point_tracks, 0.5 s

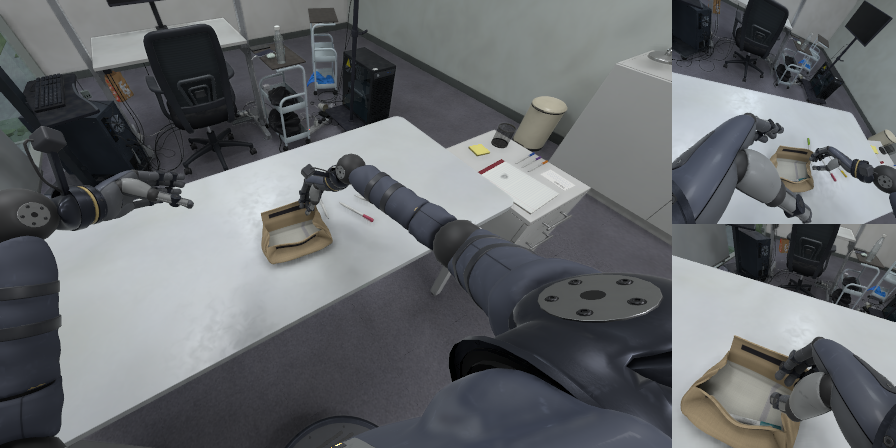R -88 -49 858, -34 77 54, -44 -64 63, 16, tips 15 31 125, 22 63 126, 3 62 125, -13 63 122, -28 65 109. L -295 -64 554, 80 4 60, 51 48 -72, 96, tips 15 12 123, 21 -106 124, 4 -106 125, -13 -107 122, -28 -104 102. Camera 747, 0 -64 -76
0: (317.6, 171.7, 0.793)
1: (307.5, 210.4, 0.847)
2: (303.0, 203.0, 0.870)
3: (0.015, 0.031, 0.125)
4: (0.022, 0.063, 0.126)
5: (0.003, 0.062, 0.125)
6: (-0.013, 0.063, 0.122)
7: (-0.028, 0.065, 0.109)
10: (100.3, 181.8, 0.482)
11: (185.1, 202.5, 0.512)
12: (177.3, 178.5, 0.595)
13: (0.015, 0.012, 0.123)
14: (0.021, -0.106, 0.124)
15: (0.004, -0.106, 0.125)
16: (-0.013, -0.107, 0.122)
17: (-0.028, -0.104, 0.102)

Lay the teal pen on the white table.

0: (310.7, 175.9, 0.801)
1: (305.1, 215.5, 0.852)
2: (300.4, 208.8, 0.876)
10: (100.1, 181.9, 0.482)
11: (185.0, 202.6, 0.512)
12: (177.2, 178.5, 0.595)
